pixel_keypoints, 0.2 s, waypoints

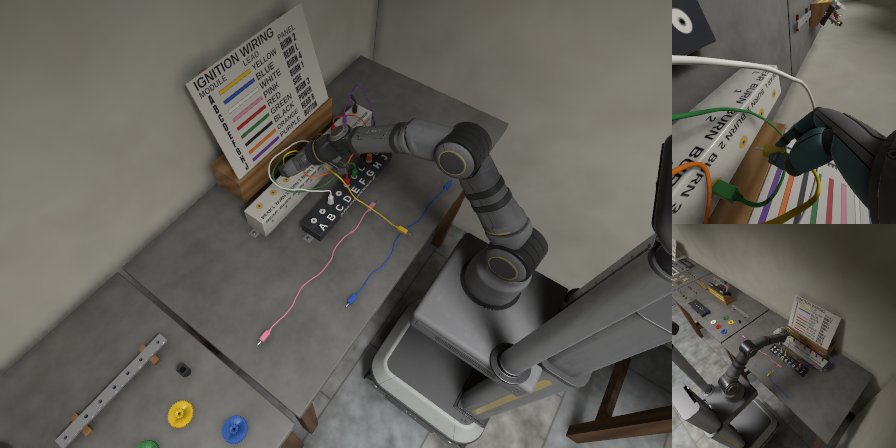R -140 -155 1127, -45 -10 89, -78 53 -33, 1, tips 13 29 104, 14 48 105, 6 38 53. Base. Camera 1873, 1 -52 -85

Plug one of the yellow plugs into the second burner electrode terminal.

R465418510451418508447422510t502521491i503478489m500500500 B500500500
